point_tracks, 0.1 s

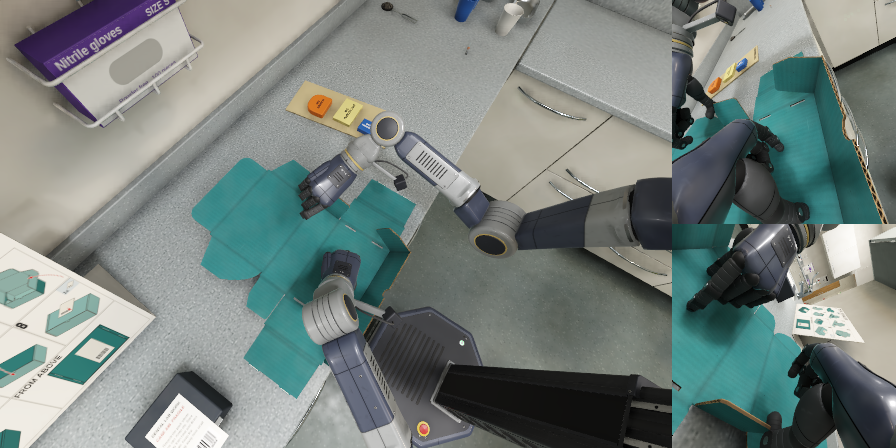R -57 -46 696, -54 27 79, -51 65 -57, 31, tips 21 15 107, 16 78 108, 6 43 74, -10 40 66, -21 39 59. L 20 125 688, -6 40 91, -24 88 -40, 49, tips 16 -3 125, 15 -89 125, 6 -44 73, -10 -41 64, -21 -39 58. Base. Camera 694, 6 -40 -91
0: (339.1, 183.9, 0.601)
1: (316.5, 196.7, 0.710)
2: (304.4, 210.0, 0.681)
3: (0.021, 0.015, 0.107)
4: (0.016, 0.078, 0.108)
5: (0.006, 0.043, 0.074)
6: (-0.010, 0.040, 0.066)
7: (-0.021, 0.039, 0.059)
10: (349.6, 263.2, 0.578)
11: (340.4, 292.2, 0.674)
12: (347.3, 263.5, 0.701)
13: (0.016, -0.003, 0.125)
14: (0.015, -0.089, 0.125)
15: (0.006, -0.044, 0.073)
16: (-0.010, -0.041, 0.064)
17: (-0.021, -0.039, 0.058)
base: (0.000, 0.000, 0.000)

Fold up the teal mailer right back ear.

0: (335.4, 168.3, 0.607)
1: (318.7, 187.5, 0.720)
2: (306.7, 200.5, 0.692)
3: (0.021, 0.014, 0.106)
10: (348.7, 264.7, 0.587)
11: (339.8, 293.9, 0.682)
12: (346.9, 264.9, 0.711)
13: (0.015, -0.002, 0.125)
14: (0.015, -0.091, 0.125)
17: (-0.022, -0.039, 0.057)
